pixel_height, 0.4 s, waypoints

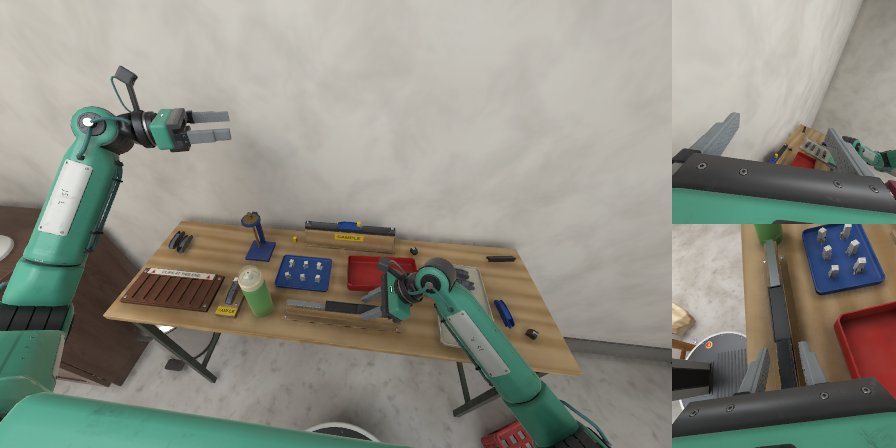R 80 606 311, -64 77 6, 11 1 99, 38. L -240 213 524, 94 7 34, 34 -7 -94, 110. Base. Camera 678, 0 70 72, 100 0 0

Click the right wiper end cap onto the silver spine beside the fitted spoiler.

R382283114500524499500 L223124466500500500500 B500500500
